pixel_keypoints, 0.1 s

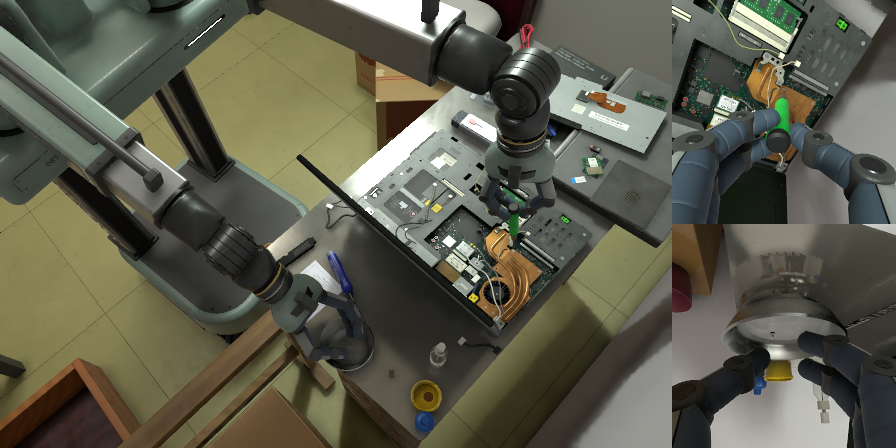R 16 189 802, 68 62 39, 50 -78 38, 20, tips 0 -19 146, 12 18 147, -12 18 147. L 276 -23 762, 25 56 79, 89 18 -41, 6, tips 0 11 146, 12 -11 146, -12 -13 146. Camera 828, -10 -48 -87

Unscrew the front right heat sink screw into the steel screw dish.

R456610500502691499516655501t500500500i500500500m500500500 L680400501684479503671476500t500485493i500510496m500513495
